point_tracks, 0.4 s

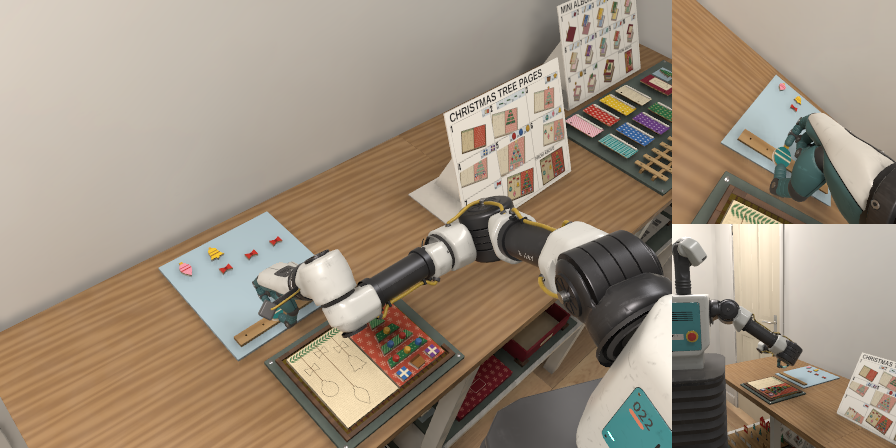R -113 163 1153, -9 70 71, -66 -58 48, 18, tips 17 23 107, 17 68 108, 6 45 64, -10 43 57, -22 42 51. Base. Camera 1008, 9 -70 -71
0: (275.5, 269.4, 1.068)
1: (280.2, 317.8, 1.144)
2: (267.5, 304.6, 1.162)
3: (0.017, 0.023, 0.107)
4: (0.017, 0.068, 0.108)
5: (0.006, 0.045, 0.064)
6: (-0.010, 0.043, 0.057)
7: (-0.022, 0.042, 0.051)
base: (0.000, 0.000, 0.000)

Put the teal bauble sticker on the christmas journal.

0: (311.6, 309.2, 1.016)
1: (311.3, 354.4, 1.096)
2: (303.0, 345.6, 1.107)
3: (0.017, 0.029, 0.105)
4: (0.018, 0.060, 0.106)
base: (0.000, 0.000, 0.001)
